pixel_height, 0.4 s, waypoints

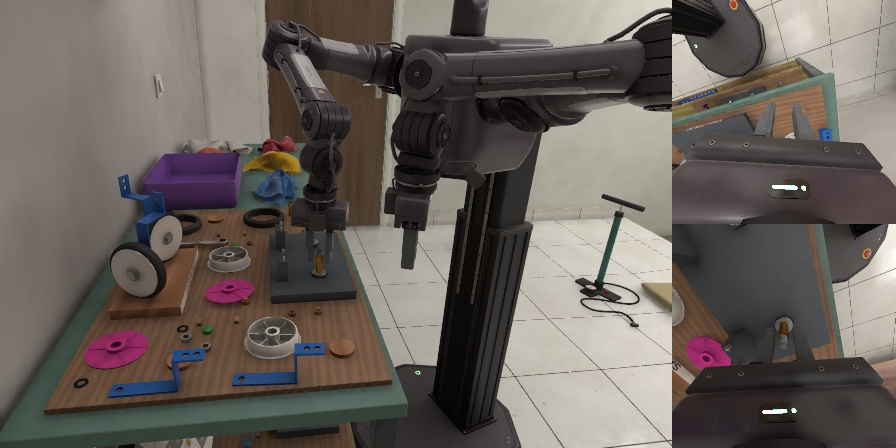R -25 450 862, 0 100 0, 99 0 -15, 26. L 128 349 671, 0 100 0, -24 0 -97, 24. Base. Camera 531, 1 40 92, 100 -2 0

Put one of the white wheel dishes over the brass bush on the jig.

R317232129499500500500 L365273148500499500549 B500500500
